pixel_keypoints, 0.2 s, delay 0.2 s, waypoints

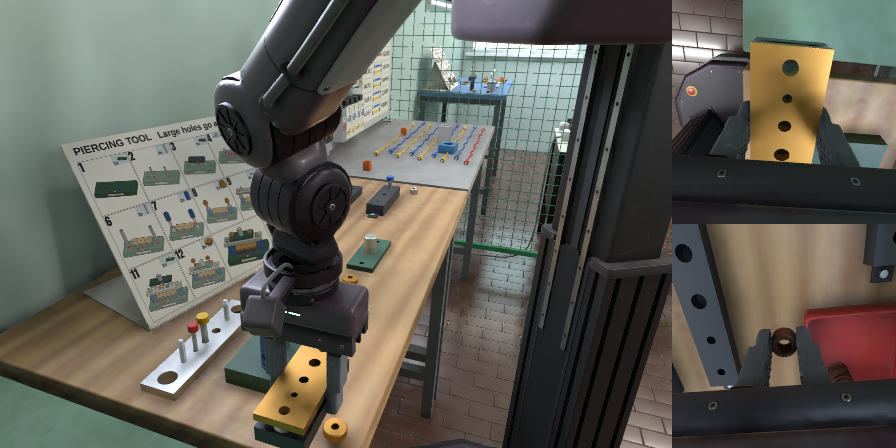R -72 -147 1216, 0 92 38, -93 -14 34, 21. L -30 167 475, 0 92 39, -93 -14 33, 50. Base. Camera 427, 0 -92 -39

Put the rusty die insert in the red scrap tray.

R453351557457418559451416552 L467590498443733495497756502 B500500500
